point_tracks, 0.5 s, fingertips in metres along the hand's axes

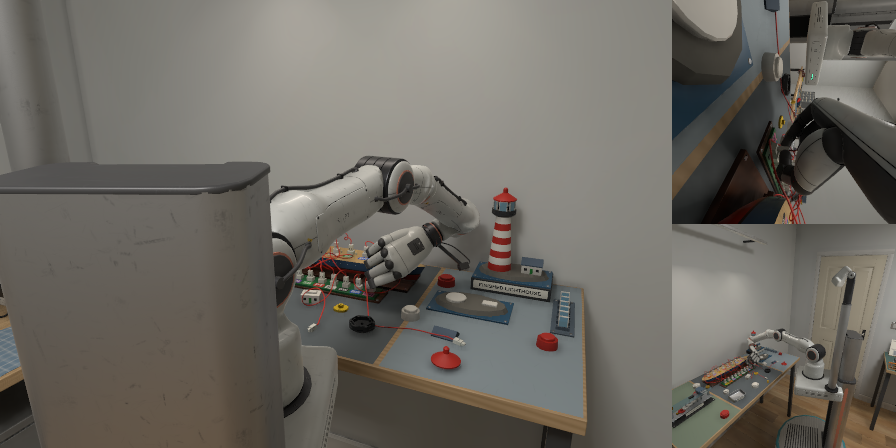R 81 154 1217, -71 49 51, -48 19 -86, 0, tips 21 55 153, 26 78 156, 9 64 89, -15 61 79, -31 59 72. Base. Camera 534, -2 -96 -29
0: (402.5, 261.5, 1.157)
1: (367.9, 281.0, 1.226)
2: (364.7, 283.3, 1.209)
3 thumb: (0.021, 0.055, 0.153)
4 index: (0.026, 0.078, 0.156)
5 middle: (0.009, 0.064, 0.089)
6 ring: (-0.015, 0.061, 0.079)
7 little: (-0.031, 0.059, 0.072)
base: (0.000, 0.000, 0.000)

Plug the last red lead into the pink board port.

0: (402.8, 265.2, 1.159)
1: (368.1, 284.4, 1.228)
2: (364.9, 286.8, 1.211)
3 thumb: (0.029, 0.080, 0.140)
4 index: (0.032, 0.053, 0.140)
5 middle: (0.009, 0.064, 0.088)
